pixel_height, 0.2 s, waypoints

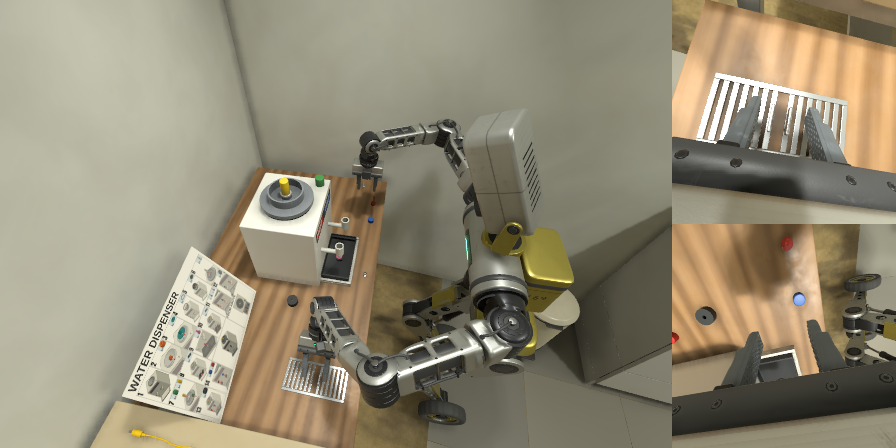R 111 881 945, 1 100 0, 98 -1 -21, 50. L -75 1014 285, -13 75 -65, -98 1 20, 50. Base. Camera 1066, -1 76 65, 100 1 0

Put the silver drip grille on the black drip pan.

R366186185 L314373049500500501500
